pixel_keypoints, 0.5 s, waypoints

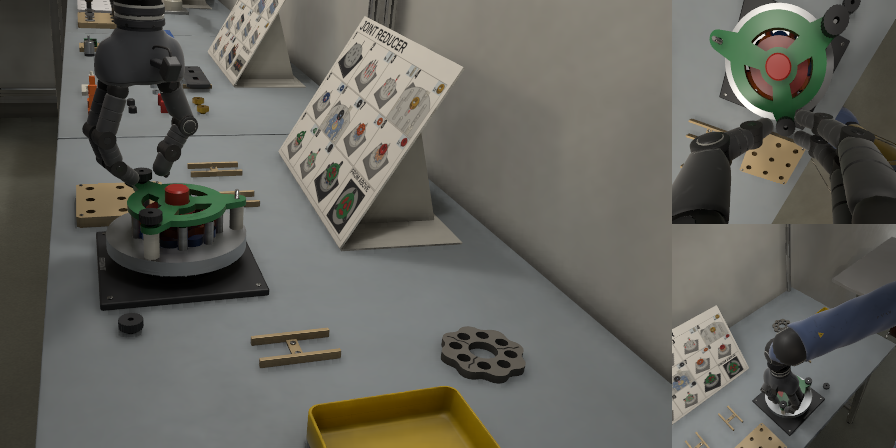R -253 -78 935, -8 91 41, -79 19 -59, 27, tips 0 -26 177, 15 24 178, -15 24 178. Base. Camera 450, 8 -91 -41

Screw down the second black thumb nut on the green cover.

R304273501310401507303416495t500500499i500500500m500500500 B500500500
